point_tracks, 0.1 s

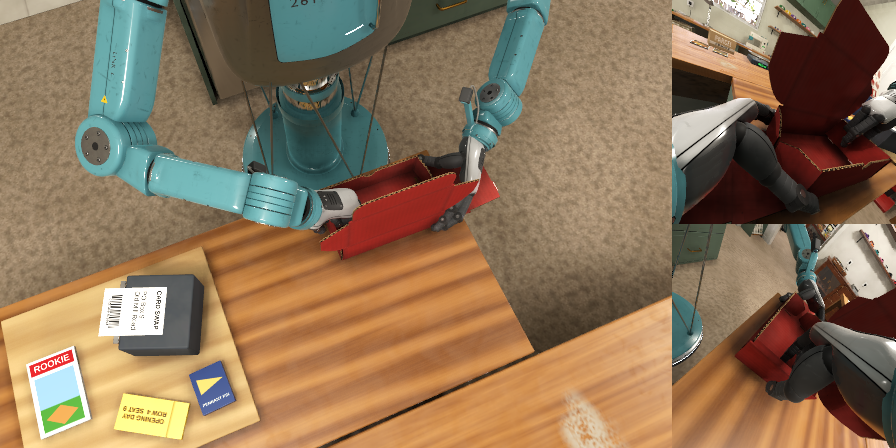R -2 0 958, -1 41 91, 93 -32 16, 21, tips 16 22 124, 15 73 125, 6 42 74. L 160 -53 995, -87 43 24, -33 -87 38, 96, tips 16 24 116, 22 -117 119, 5 -109 125. Base. Camera 930, -1 -37 -93
0: (334.8, 191.8, 0.849)
1: (323.2, 226.7, 0.955)
2: (344.6, 219.4, 0.961)
3: (0.016, 0.022, 0.124)
4: (0.015, 0.073, 0.125)
5: (0.006, 0.042, 0.074)
10: (483.2, 164.3, 0.966)
11: (410.1, 168.1, 1.016)
12: (434.7, 221.6, 0.973)
13: (0.016, 0.024, 0.116)
14: (0.022, -0.117, 0.119)
15: (0.005, -0.109, 0.125)
base: (0.000, 0.000, 0.000)

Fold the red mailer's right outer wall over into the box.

0: (335.8, 195.7, 0.865)
1: (321.9, 228.7, 0.971)
2: (343.2, 221.6, 0.979)
4: (0.015, 0.071, 0.125)
5: (0.006, 0.045, 0.081)
10: (482.9, 164.7, 0.967)
11: (409.9, 168.3, 1.017)
12: (434.3, 221.8, 0.973)
13: (0.013, 0.022, 0.117)
14: (0.021, -0.107, 0.124)
15: (0.004, -0.106, 0.125)
